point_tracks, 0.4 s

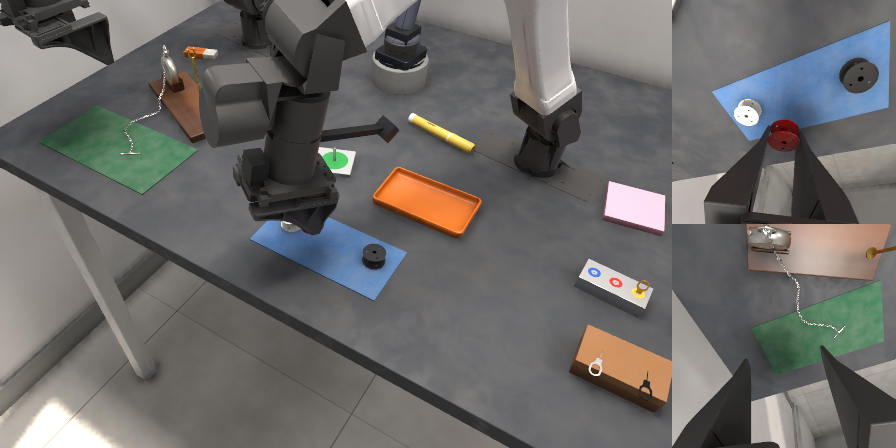R -367 -265 816, 1 70 71, 76 46 -46, 75. L -31 -7 676, -19 70 69, 42 69 -59, 29. Camera 540, 0 -69 -73
0: (63.3, -35.1, 0.730)
1: (75.6, 38.2, 0.838)
2: (110.3, 57.6, 0.794)
10: (327.8, 141.0, 0.593)
11: (318.2, 231.6, 0.662)
12: (303.0, 204.6, 0.691)

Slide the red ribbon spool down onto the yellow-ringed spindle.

10: (322.2, 91.5, 0.638)
11: (304.6, 179.1, 0.707)
12: (299.7, 156.0, 0.737)
